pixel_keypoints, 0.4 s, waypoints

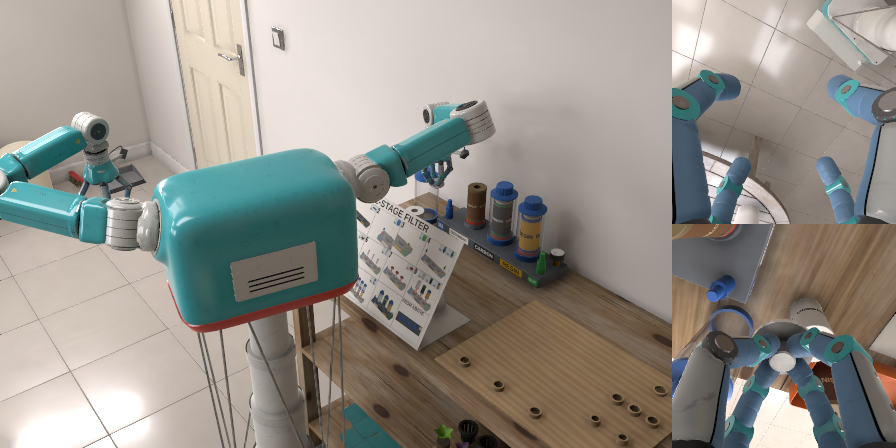R 302 -131 2220, 5 85 52, -97 16 -17, 11, tips 0 -13 122, 12 0 122, 0 11 122, -13 0 122. L -585 -50 1897, 4 85 52, 95 -19 23, 80, tips 0 46 123, 47 0 123, 0 -47 123, -46 0 123. Base. Camera 1259, -5 -85 -52

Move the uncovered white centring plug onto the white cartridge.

R579401507582453506576455507t500526481i464500468m500465468r537500467 L263407500t500499500i500500500m500500500r500500500 B500500500
